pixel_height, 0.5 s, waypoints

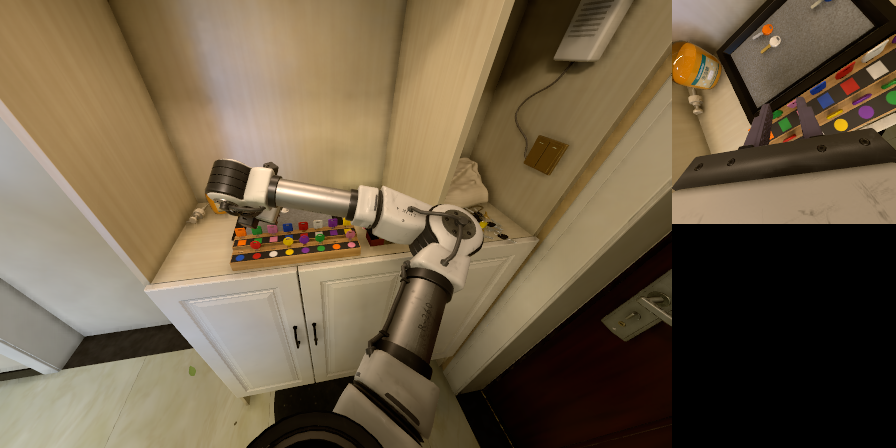R -187 349 473, -6 78 63, 96 21 -16, 34. Base. Head -12 38. Camera 458, 0 61 79, 100 0 0

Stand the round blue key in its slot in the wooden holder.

R292204091459544529500 B500500500 E500500
